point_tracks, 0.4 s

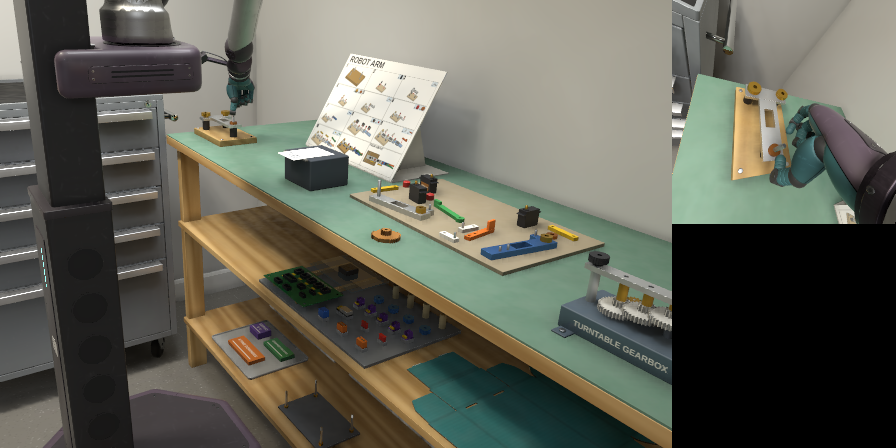R -303 -324 1843, -10 92 37, -7 -38 92, 22, tips 17 21 106, 17 73 108, 7 43 74, -10 40 65, -21 39 59. Base. Camera 1301, 4 -93 -36
0: (234.4, 72.6, 1.799)
1: (232.1, 115.2, 1.823)
2: (233.2, 112.1, 1.862)
3: (0.017, 0.021, 0.106)
4: (0.017, 0.073, 0.108)
5: (0.007, 0.043, 0.074)
6: (-0.010, 0.040, 0.065)
7: (-0.021, 0.039, 0.059)
base: (0.000, 0.000, 0.000)

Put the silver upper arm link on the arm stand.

0: (238.6, 42.3, 1.743)
1: (235.4, 86.6, 1.767)
2: (239.2, 84.3, 1.807)
3: (0.017, 0.020, 0.106)
6: (-0.010, 0.040, 0.066)
